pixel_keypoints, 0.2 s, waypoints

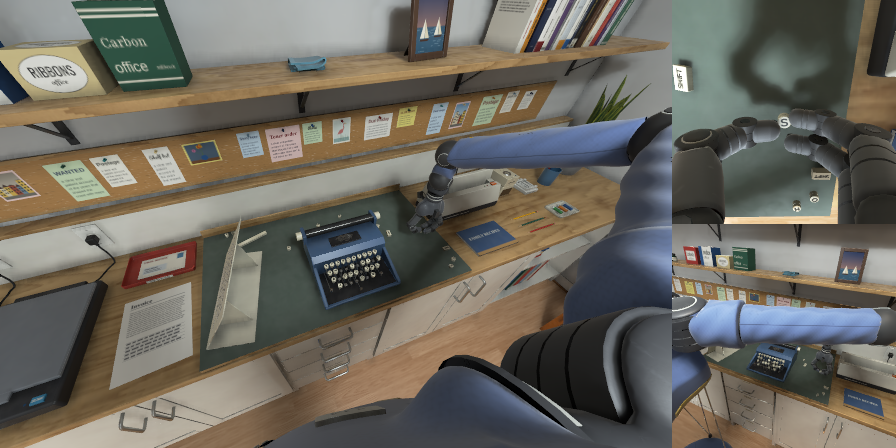R 367 28 1016, 0 70 71, 96 -19 19, 6, tips 0 -16 158, 15 14 161, -15 11 159. Base. Head -20 45. Camera 795, 0 -70 -71

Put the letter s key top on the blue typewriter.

R592474490583506492585505490t500503499i500496499m500500500 B500500500 E505499
